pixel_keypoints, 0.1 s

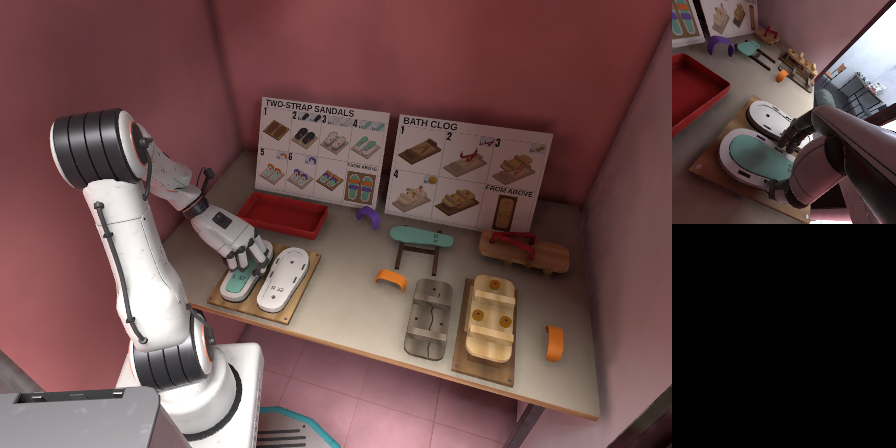R -243 105 1140, 4 74 67, 92 23 -32, 61, tips 22 25 177, 33 108 178, 9 107 178, -14 58 92, -30 55 83. Base. Camera 902, -4 -73 -68

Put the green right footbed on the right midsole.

R399505496394549497422562495t500498500i500502500m500502500r500499501l500500501 B500500500
